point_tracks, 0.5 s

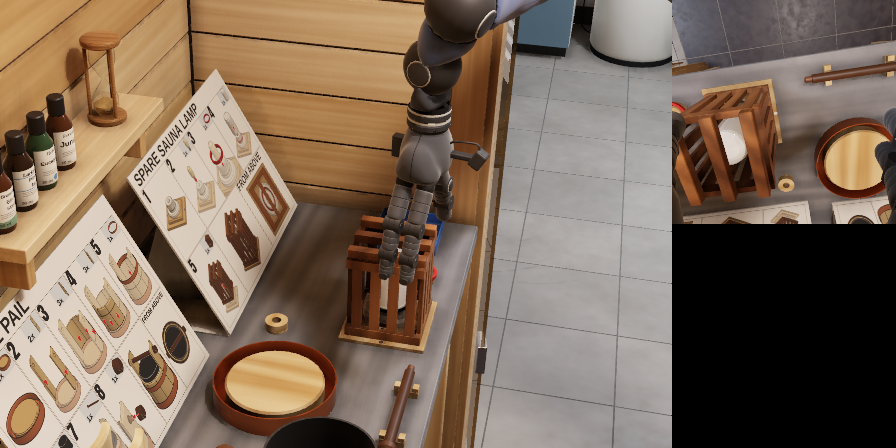R 122 19 1600, -2 86 51, -43 46 -78, 152, tips 0 -92 177, 15 90 178, -15 90 178. Base. Camera 1062, 2 -86 -52
0: (425.1, 161.7, 1.538)
1: (442.0, 209.2, 1.667)
2: (396.5, 265.4, 1.533)
3: (0.000, -0.092, 0.177)
4: (0.015, 0.090, 0.178)
5: (-0.015, 0.090, 0.178)
base: (0.000, 0.000, 0.000)

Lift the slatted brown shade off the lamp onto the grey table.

0: (414.7, 153.3, 1.571)
1: (427.4, 202.5, 1.694)
2: (392.5, 252.5, 1.572)
3: (0.000, -0.074, 0.182)
4: (0.015, 0.076, 0.182)
5: (-0.015, 0.076, 0.182)
